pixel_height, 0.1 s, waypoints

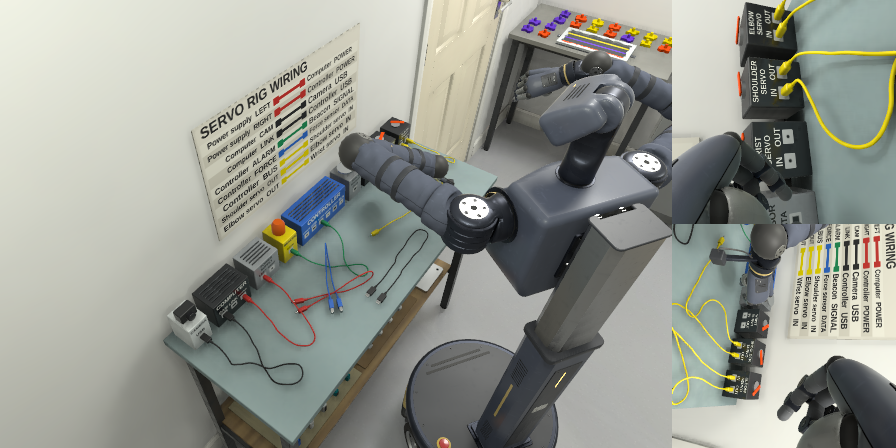R 561 831 1300, -19 74 64, -96 0 -28, 17, tips 15 25 124, 15 69 125, 6 43 74, -10 40 66, -22 39 60. L 168 1090 1204, -66 75 -2, 4 1 -100, 10, tips 14 -29 125, 15 -65 126, 7 -43 72, -10 -40 64, -22 -40 58. Base. Camera 1172, 0 73 68, 100 0 0

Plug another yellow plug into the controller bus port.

R521097341500500500499t500500500i500500500m500500500r500500500l500500499 L381199081499459500501t500500500i500499499m500500501r500500501l500501501 B500500500
